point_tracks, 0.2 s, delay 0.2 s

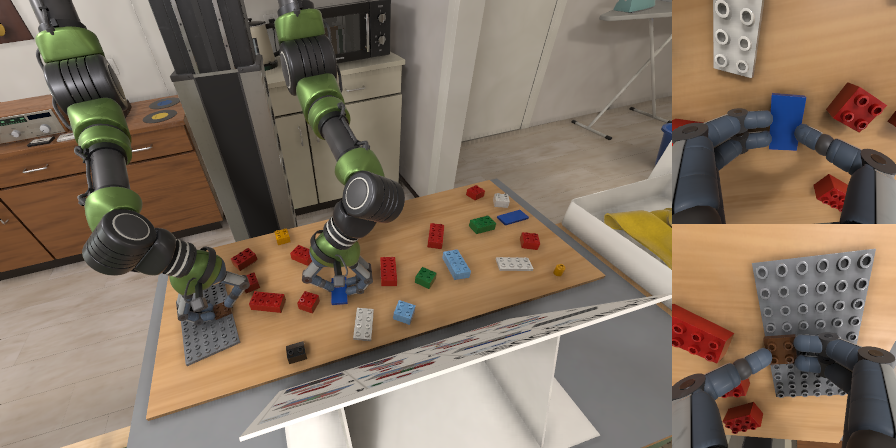R -226 169 646, 12 75 65, -90 36 -25, 21, tips 0 -20 128, 12 18 131, -12 18 131. L 8 133 667, 9 76 65, -100 7 5, 21, tips 0 19 129, 12 -19 131, -12 -19 130. Camera 547, -9 -76 -64
0: (195.6, 269.0, 0.568)
1: (229.9, 305.0, 0.651)
2: (209.2, 313.9, 0.641)
3: (0.000, -0.020, 0.128)
4: (0.012, 0.018, 0.131)
5: (-0.012, 0.018, 0.131)
10: (333.7, 246.7, 0.590)
11: (329.0, 289.4, 0.668)
12: (349.2, 288.2, 0.666)
13: (0.000, 0.019, 0.129)
14: (0.012, -0.019, 0.131)
15: (-0.012, -0.019, 0.130)

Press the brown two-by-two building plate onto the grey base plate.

0: (197.1, 265.3, 0.565)
1: (231.9, 301.8, 0.649)
2: (206.7, 312.0, 0.636)
3: (0.000, -0.022, 0.129)
4: (0.012, 0.019, 0.131)
5: (-0.012, 0.019, 0.131)
10: (333.8, 247.3, 0.589)
11: (332.7, 289.7, 0.668)
12: (345.6, 288.9, 0.666)
13: (0.000, 0.014, 0.126)
14: (0.012, -0.015, 0.129)
15: (-0.012, -0.016, 0.129)
